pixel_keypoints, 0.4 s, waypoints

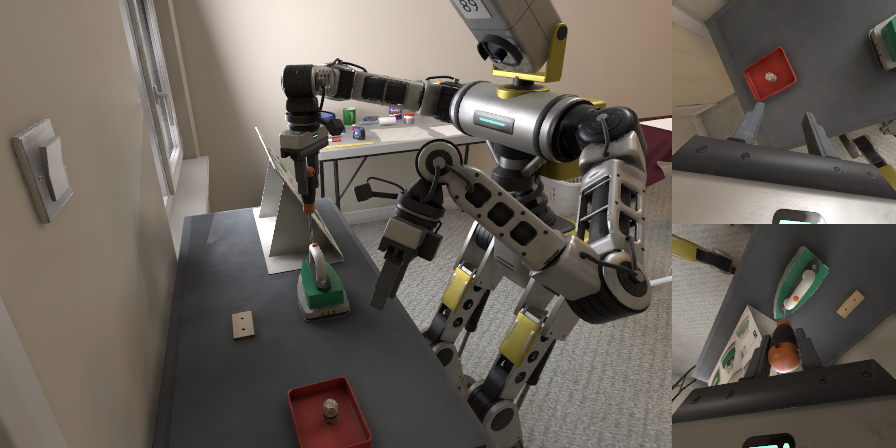R -58 -81 926, 4 90 43, -47 40 -79, 33. L 73 105 658, -33 92 24, 38 -10 92, 54. Base. Camera 574, -4 -90 -43

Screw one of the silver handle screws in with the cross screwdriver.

R467358504471440492472444517 L577493500 B500500500
